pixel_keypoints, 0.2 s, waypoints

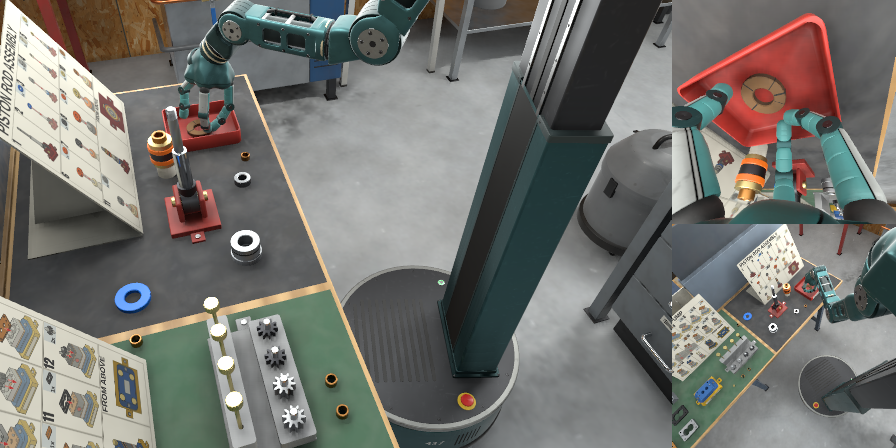R -269 -210 1177, -15 82 55, 82 42 -39, 43, tips 0 -73 152, 7 4 152, -7 4 152. Camera 1609, 4 -68 -73

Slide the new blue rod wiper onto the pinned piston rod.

R373252484362330484382344485t500499500i498499499m502499499
